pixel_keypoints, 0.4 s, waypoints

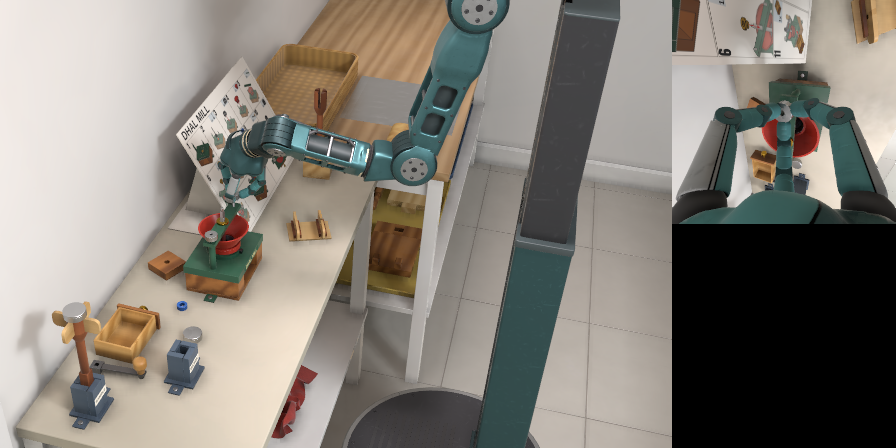R -219 -67 1887, -27 65 71, 67 66 -34, 15, tips 0 -14 150, 15 9 151, -14 8 151. Base. Camera 1229, 4 -81 -58

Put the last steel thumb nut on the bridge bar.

R409397502395450500401459503t500509496i484491491m515491491 B500500500
